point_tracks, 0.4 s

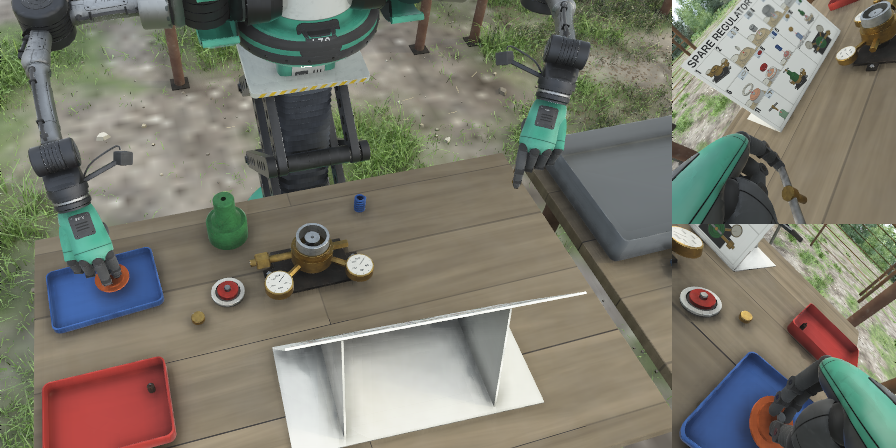R -402 83 1132, -3 64 77, 45 70 -56, 3, tips 15 37 124, 23 54 125, 5 55 125, -10 41 57, -21 40 52. L 348 -105 1205, -4 64 77, 32 -72 61, 43, tips 15 -8 125, 15 -85 125, 6 -45 63, -10 -43 56, -22 -42 51. Base. Camera 982, 4 -64 -76
0: (90.9, 227.3, 1.039)
1: (107.0, 265.3, 1.138)
2: (110.2, 274.7, 1.125)
3: (0.015, 0.037, 0.124)
4: (0.023, 0.054, 0.125)
5: (0.005, 0.055, 0.125)
6: (-0.010, 0.041, 0.057)
7: (-0.021, 0.040, 0.052)
10: (537.4, 118.9, 1.113)
11: (521.5, 156.4, 1.225)
12: (516.8, 178.5, 1.186)
13: (0.015, -0.008, 0.125)
14: (0.015, -0.085, 0.125)
15: (0.006, -0.045, 0.063)
16: (-0.010, -0.043, 0.056)
17: (-0.022, -0.042, 0.051)
base: (0.000, 0.000, 0.000)

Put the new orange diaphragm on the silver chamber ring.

0: (99.4, 188.4, 0.976)
1: (115.9, 232.8, 1.074)
2: (118.9, 241.3, 1.063)
3: (0.016, 0.048, 0.120)
4: (0.022, 0.048, 0.124)
5: (0.006, 0.050, 0.123)
6: (-0.010, 0.042, 0.056)
7: (-0.021, 0.041, 0.052)
10: (537.5, 118.6, 1.113)
11: (521.1, 158.8, 1.220)
12: (517.5, 175.5, 1.191)
13: (0.016, -0.021, 0.124)
14: (0.016, -0.073, 0.125)
16: (-0.011, -0.044, 0.055)
17: (-0.021, -0.041, 0.051)
